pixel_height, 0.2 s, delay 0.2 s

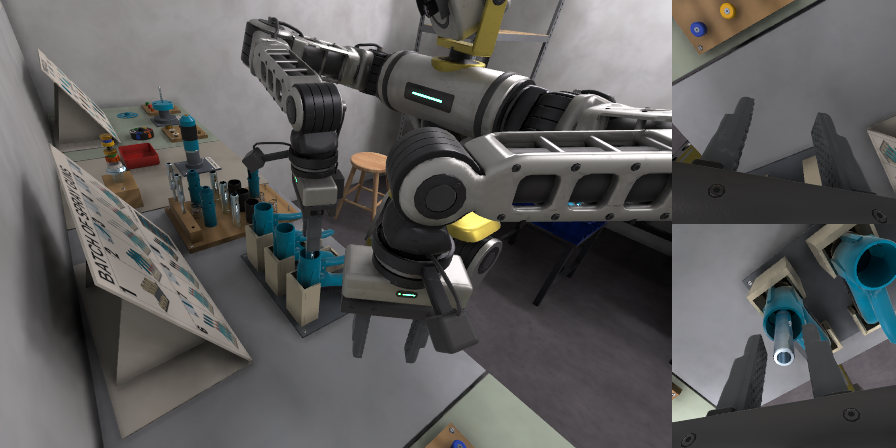R -14 327 447, 2 100 1, -25 -1 97, 30. L 81 313 231, 0 100 0, -100 0 6, 48. Base. Camera 497, 5 56 83, 100 -8 0

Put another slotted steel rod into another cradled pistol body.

R310229184 B500500500
